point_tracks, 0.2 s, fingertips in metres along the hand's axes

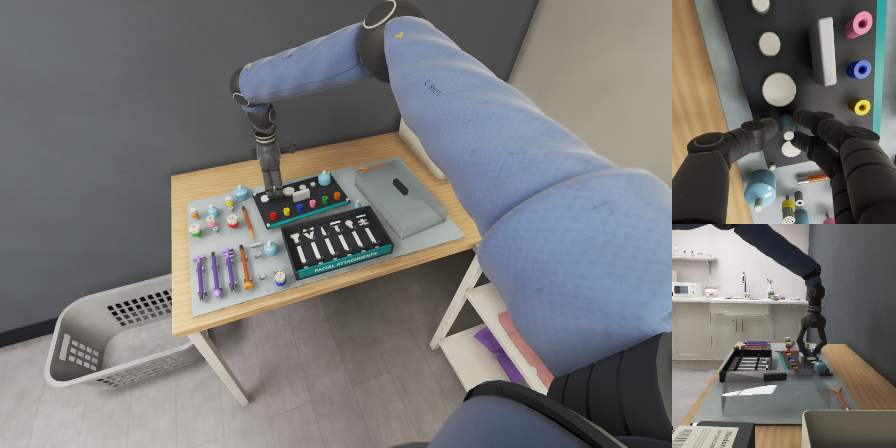R -203 -118 1077, 2 72 70, 17 68 -71, 17, tips 0 -20 176, 15 20 178, -15 19 178. Camera 756, 0 -68 -73
0: (268.6, 156.8, 0.994)
1: (274.0, 184.4, 1.090)
2: (274.5, 191.1, 1.064)
3 thumb: (0.000, -0.020, 0.176)
4 index: (0.015, 0.020, 0.178)
5 middle: (-0.015, 0.019, 0.178)

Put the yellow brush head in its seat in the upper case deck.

0: (267.9, 154.2, 0.987)
1: (273.4, 182.2, 1.084)
2: (273.9, 188.9, 1.058)
4 index: (0.015, 0.019, 0.178)
